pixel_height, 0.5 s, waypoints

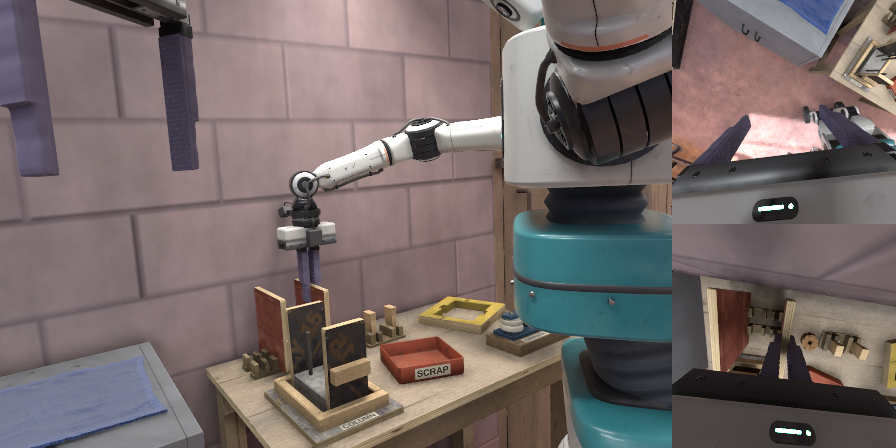R -76 289 1019, 0 100 0, 85 0 53, 11. L -166 -19 359, 0 100 0, 38 0 93, 128. Base. Camera 431, -1 12 99, 100 6 0

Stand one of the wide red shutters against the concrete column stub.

R309281173500500500489 B500500500
